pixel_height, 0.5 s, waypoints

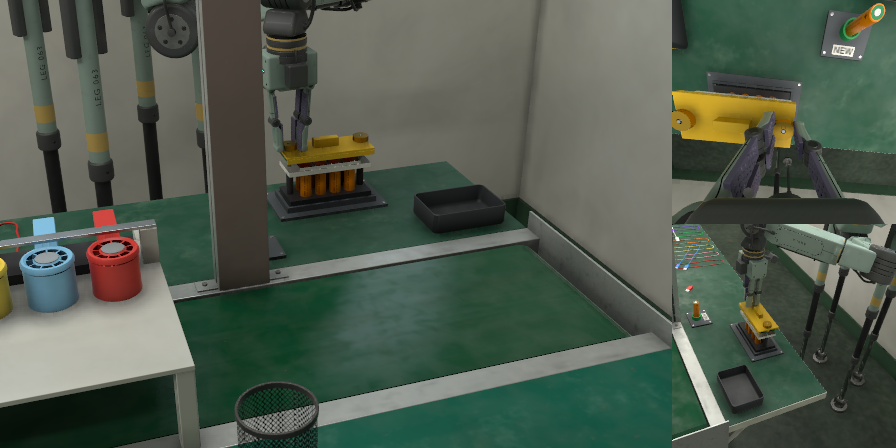R -75 510 1327, 0 100 0, -91 0 -42, 23. Camera 633, 0 45 89, 100 -1 0

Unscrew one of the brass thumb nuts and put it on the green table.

R288136125500364500492
